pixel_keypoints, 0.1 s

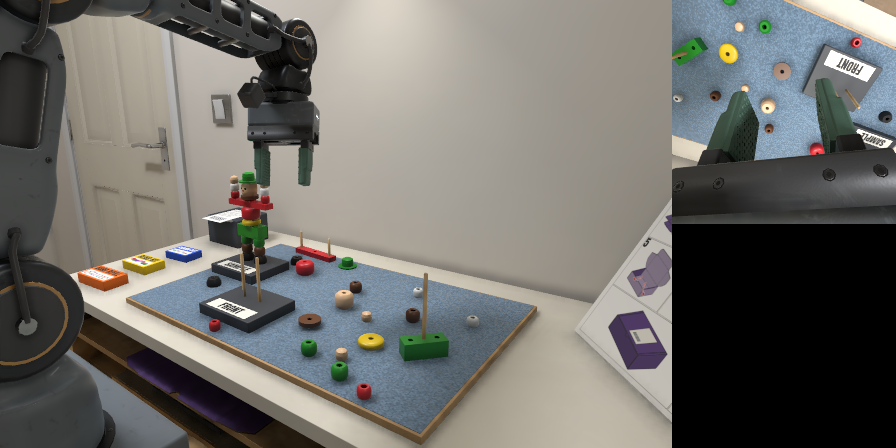R -76 -69 697, -1 100 0, -99 -1 14, 50. Base. Camera 382, -2 -96 -26

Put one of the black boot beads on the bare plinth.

R430341571454453564411455547 B500500500
